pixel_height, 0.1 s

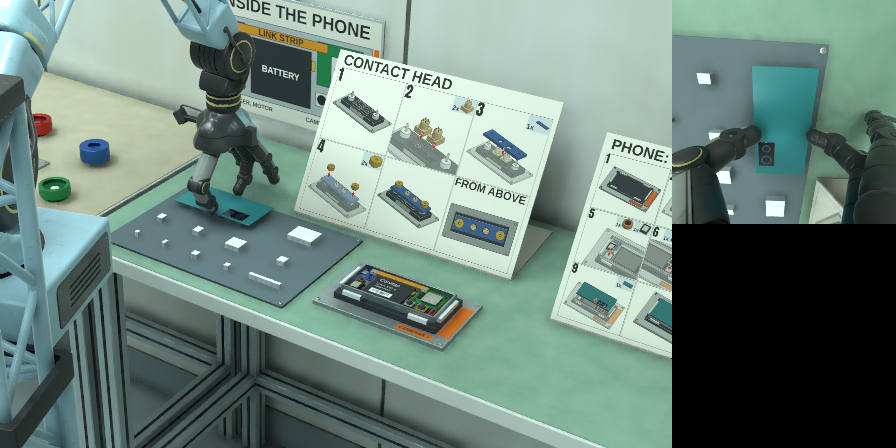R -167 952 1763, 0 100 0, 52 0 85, 57, tips 0 -41 166, 30 109 169, 0 39 169, -30 110 168. Camera 975, 2 49 87, 100 -3 0

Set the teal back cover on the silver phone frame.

R224196023500500500485t500502499i500497502m500497499r500496502
